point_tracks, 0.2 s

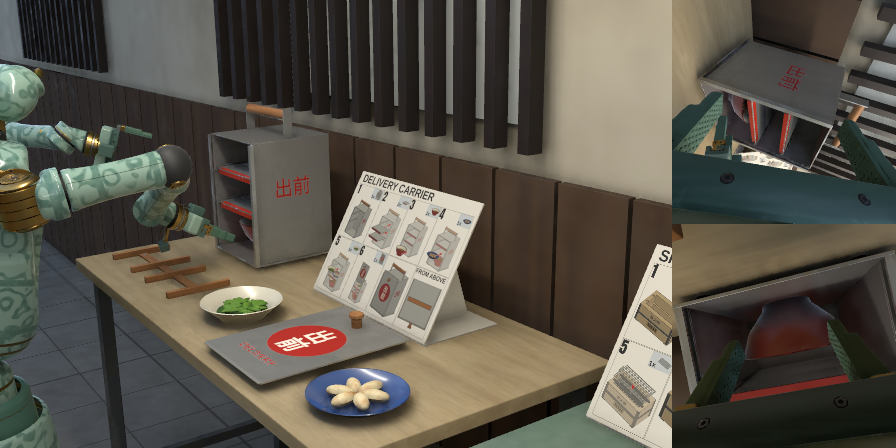R -295 25 2260, 76 31 57, -53 -21 82, 80. L -527 -184 2376, 95 22 23, 27 -94 -21, 110. Base. Camera 680, -3 -97 -26
0: (181.5, 218.3, 2.191)
1: (229.7, 237.0, 2.219)
2: (213.2, 228.7, 2.301)
10: (97.3, 145.1, 2.348)
11: (147.1, 132.7, 2.362)
12: (136.5, 178.3, 2.389)
base: (0.000, 0.000, 0.000)

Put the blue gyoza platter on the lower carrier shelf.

0: (181.8, 220.4, 2.171)
1: (227.4, 238.8, 2.210)
2: (218.0, 230.5, 2.265)
10: (97.3, 145.1, 2.348)
11: (147.1, 132.8, 2.362)
12: (136.5, 178.3, 2.389)
